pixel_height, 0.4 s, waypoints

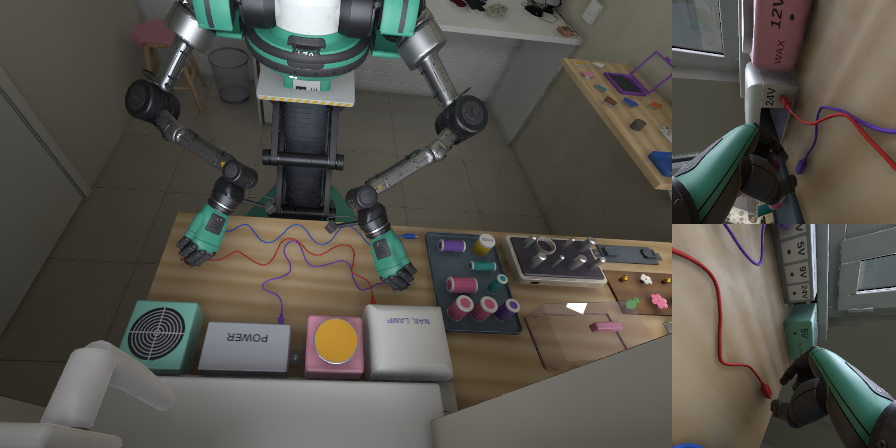R -269 693 404, -67 74 -4, 6 0 -100, 13, tips 15 27 125, 15 66 125, 7 44 74, -10 40 66, -22 39 59. L 225 694 367, 67 74 0, 0 0 100, 12, tips 15 -28 124, 15 -66 125, 7 -43 74, -10 -40 66, -21 -39 59. Base. Camera 730, 8 80 59, 100 -9 0

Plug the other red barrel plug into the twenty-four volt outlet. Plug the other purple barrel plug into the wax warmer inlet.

R192255024500499500499t500500500i499500500m499500500r500500499l500500500 L400279024500499500499t500500500i499501500m500500500r500500500l500500500 B500500500
